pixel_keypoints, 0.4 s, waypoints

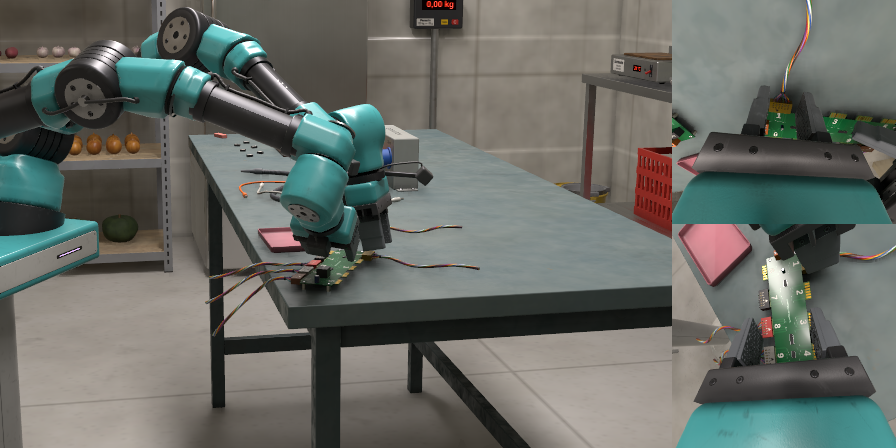R -7 33 1819, 14 44 89, 96 17 -23, 60. L 69 27 1905, 20 97 15, -29 21 -94, 34. Camera 487, 1 -98 -22

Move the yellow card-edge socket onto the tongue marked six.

R485507502472547502519559502 L526437502535545502543533502
